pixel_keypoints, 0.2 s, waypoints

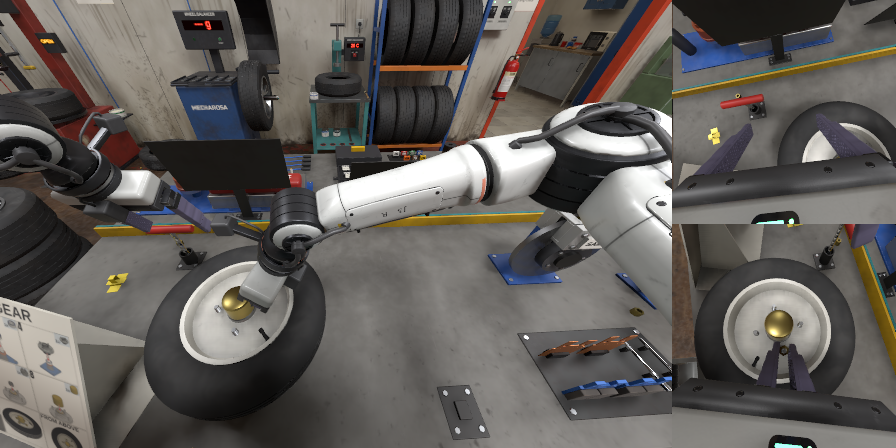R -150 145 449, -40 58 71, 29 -65 70, 16. L -340 3 475, 0 37 93, 100 0 0, 118. Base. Head 0 43. Camera 1367, 0 -73 -68

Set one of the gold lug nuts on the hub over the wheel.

R438573514423616525428603500 L292460500 B500500500
